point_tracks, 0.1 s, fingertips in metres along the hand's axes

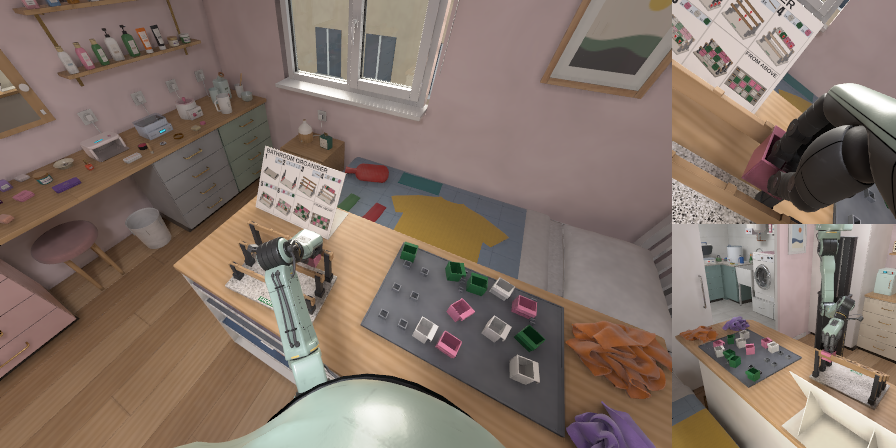R -97 111 886, 5 59 81, 45 -74 51, 0, tips 19 46 149, 30 64 150, 8 65 150, -14 51 68. Base. Camera 904, 0 -68 -73
0: (300.7, 236.6, 0.789)
1: (304.6, 258.6, 0.881)
2: (307.6, 253.8, 0.891)
3 thumb: (0.019, 0.046, 0.149)
4 index: (0.030, 0.064, 0.150)
5 middle: (0.008, 0.065, 0.150)
6 ring: (-0.014, 0.051, 0.068)
base: (0.000, 0.000, 0.000)

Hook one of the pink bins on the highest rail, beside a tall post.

0: (300.7, 236.6, 0.789)
1: (304.6, 258.6, 0.881)
2: (307.6, 253.9, 0.891)
3 thumb: (0.019, 0.046, 0.148)
4 index: (0.031, 0.065, 0.150)
5 middle: (0.008, 0.066, 0.150)
6 ring: (-0.013, 0.051, 0.068)
